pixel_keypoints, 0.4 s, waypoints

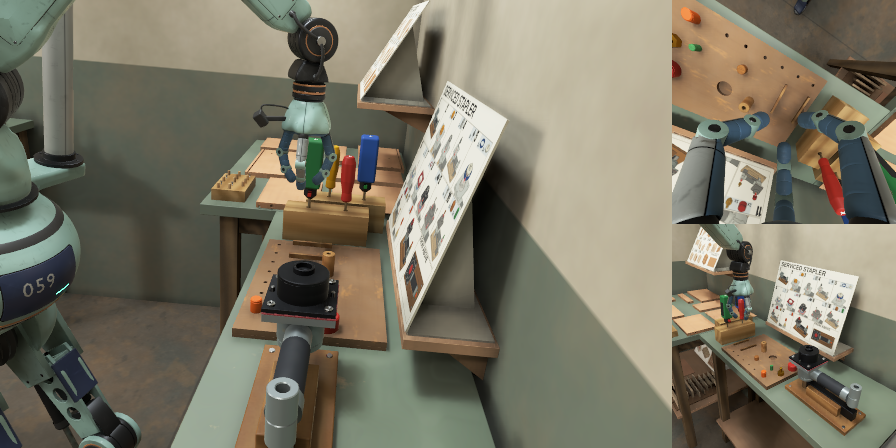R -63 -87 976, -9 93 36, 7 -36 93, 38, tips 0 -27 146, 23 14 146, -24 14 146. Base. Camera 466, 8 -93 -37

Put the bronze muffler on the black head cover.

R464399454457500462461488450t500508499i491494498m510495498 B500500500
